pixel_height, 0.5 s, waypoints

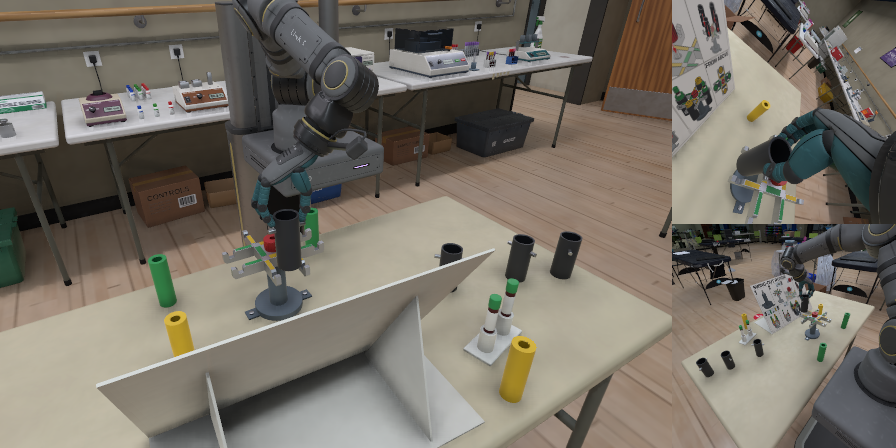R -81 317 582, 1 100 1, -98 1 -22, 33, tips 13 16 104, 18 61 105, 4 61 105. Base. Camera 542, -1 49 87, 100 1 0

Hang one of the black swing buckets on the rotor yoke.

R285229201500500500486t501516497i499490498m500496499 B501500500
